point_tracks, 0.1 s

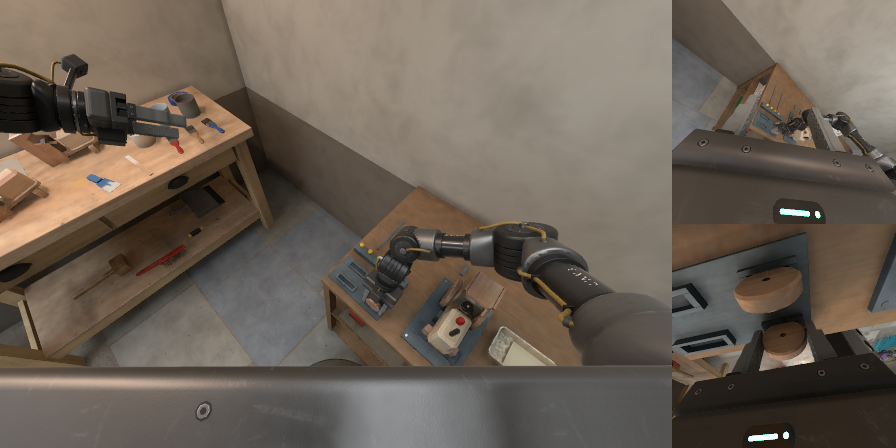R 123 262 805, -17 71 68, 73 56 -40, 55. L -317 -190 485, 75 -7 66, 66 0 -75, 70. Base. Head 0 55. Camera 1622, 0 -57 -82
0: (383.9, 283.1, 0.723)
1: (363.7, 295.3, 0.820)
2: (382.0, 311.1, 0.790)
10: (88.2, 112.7, 0.406)
11: (178.2, 119.1, 0.451)
12: (170.5, 132.6, 0.518)
base: (0.000, 0.000, 0.000)
head: (-0.002, 0.959)

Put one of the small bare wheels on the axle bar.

0: (384.1, 283.0, 0.722)
1: (365.1, 296.3, 0.817)
2: (380.6, 309.7, 0.791)
10: (88.2, 112.7, 0.406)
11: (178.3, 119.1, 0.451)
12: (170.5, 132.6, 0.518)
